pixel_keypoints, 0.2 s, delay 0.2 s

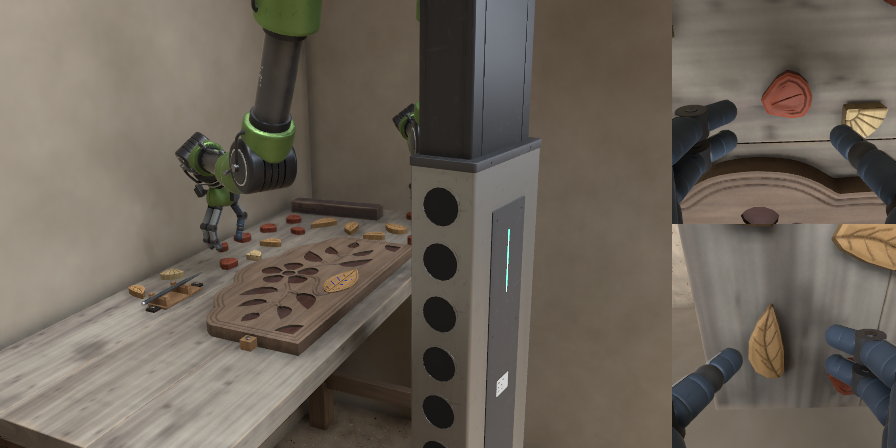R 271 -64 1867, 1 95 31, -93 -11 35, 57, tips 0 -38 145, 12 36 147, -12 36 147. L -266 37 1612, 3 96 28, 57 -25 78, 64, tips 0 41 145, 12 -40 146, -12 -40 146. Base. Camera 560, -3 -96 -29

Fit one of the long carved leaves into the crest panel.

R604404510616467508590465508t500500500i500500500m500500500 L388451502405513504379529500t500500500i500499500m500499500
